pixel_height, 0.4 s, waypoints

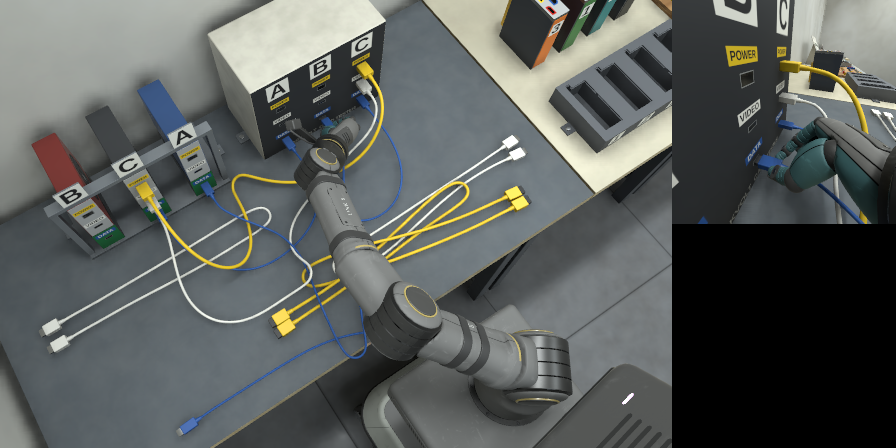R -12 1080 655, -34 75 56, 86 0 51, 3, tips 13 28 103, 13 50 105, 5 38 52. Base. Camera 1127, 0 92 38, 100 0 0

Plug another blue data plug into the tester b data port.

R327123048500500500497t506531483i507469482m500500500 B500500500
